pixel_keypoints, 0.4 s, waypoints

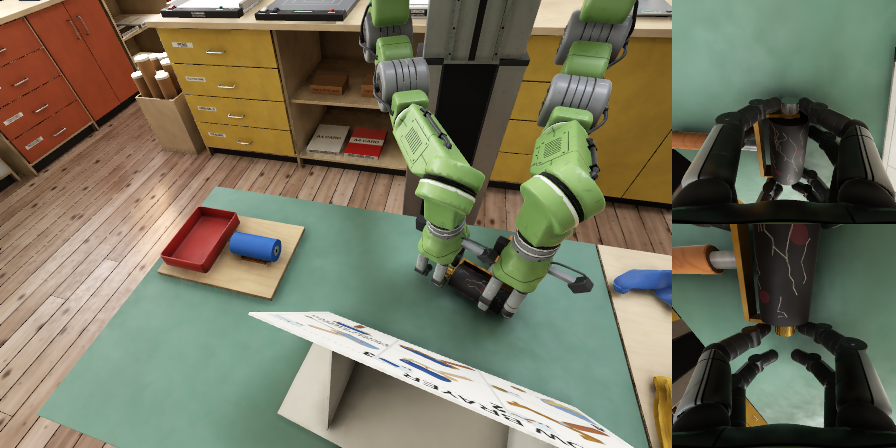R 212 83 684, 21 55 81, -62 72 -32, 29, tips 19 -21 147, 18 23 147, -18 16 145, -18 -15 145. L 308 136 621, 8 68 73, -69 56 -45, 16, tips 19 22 146, 18 -10 147, -18 -40 146, -18 36 146. Base. Camera 603, -8 -68 -73

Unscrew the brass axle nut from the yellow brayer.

R584560490607547482597575514t500499500i500499500m500505502r500494502 L687550500663615506668603494t500488496i499517492m499520497r499481496 B500500500
